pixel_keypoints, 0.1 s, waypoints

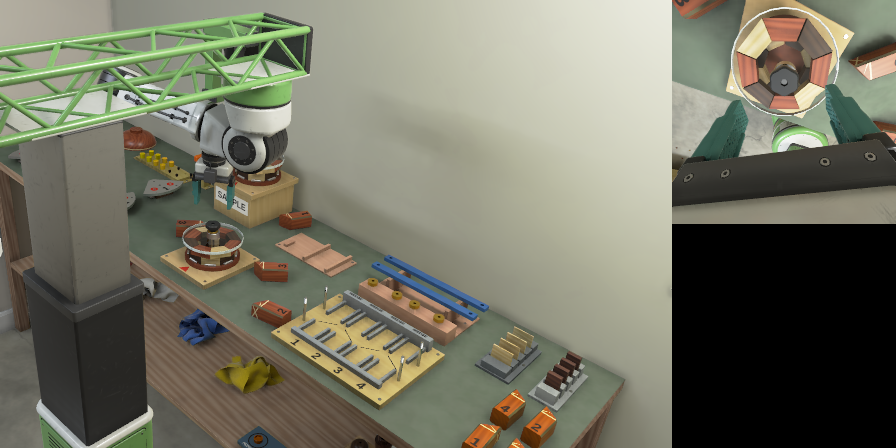R -350 -64 1987, -10 87 48, 99 15 -7, 85. Base. Camera 1126, 10 -87 -48

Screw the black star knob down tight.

R378389491360443491395451491 B500500500
